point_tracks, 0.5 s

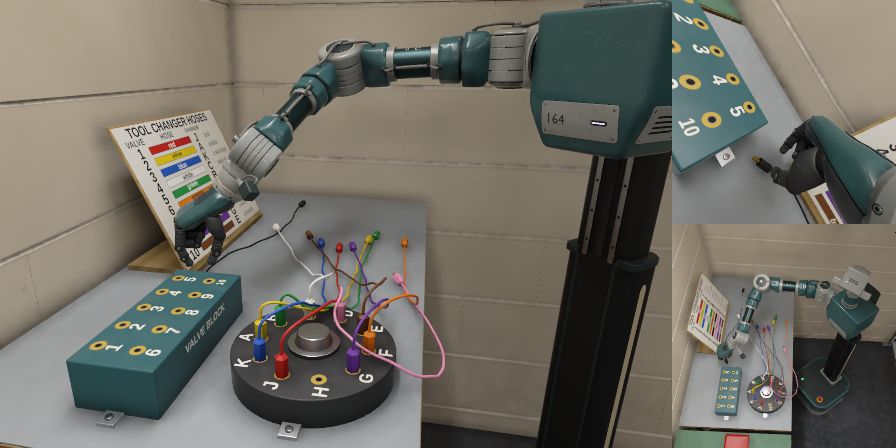R -251 65 865, -6 89 44, -97 5 -24, 13, tips 15 27 124, 15 66 126, 6 44 75, -10 40 66, -21 39 60. Base. Camera 404, 1 -95 -32
0: (194.8, 198.5, 0.812)
1: (208.3, 257.5, 0.869)
2: (190.0, 258.7, 0.861)
3: (0.015, 0.027, 0.124)
4: (0.015, 0.066, 0.126)
5: (0.006, 0.044, 0.075)
6: (-0.010, 0.040, 0.066)
7: (-0.021, 0.039, 0.060)
base: (0.000, 0.000, 0.000)

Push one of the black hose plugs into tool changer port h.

0: (194.2, 201.2, 0.815)
1: (209.5, 259.5, 0.873)
2: (191.2, 261.1, 0.865)
3: (0.015, 0.028, 0.124)
4: (0.015, 0.066, 0.125)
5: (0.006, 0.044, 0.074)
7: (-0.021, 0.040, 0.059)
